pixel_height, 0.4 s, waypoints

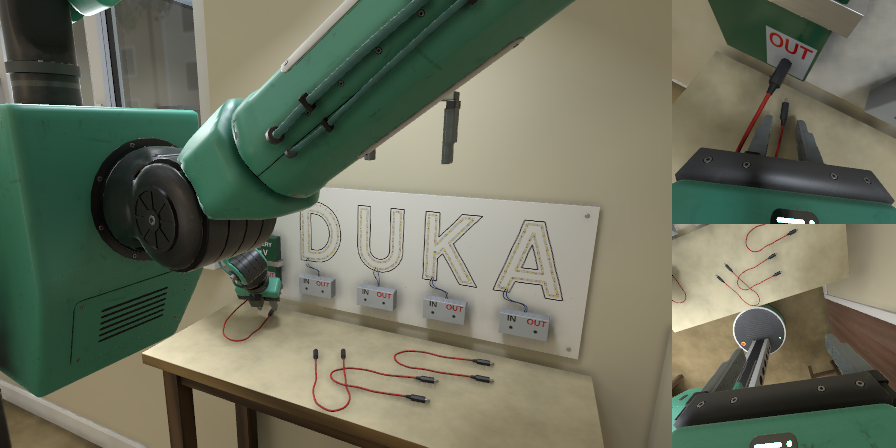R 103 42 623, 0 100 0, 84 0 -54, 110. L -191 491 1090, 9 78 62, 99 0 -15, 32. Camera 532, 0 23 97, 100 0 0

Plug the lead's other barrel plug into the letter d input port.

R406153490500500500500 L270309016500499499500
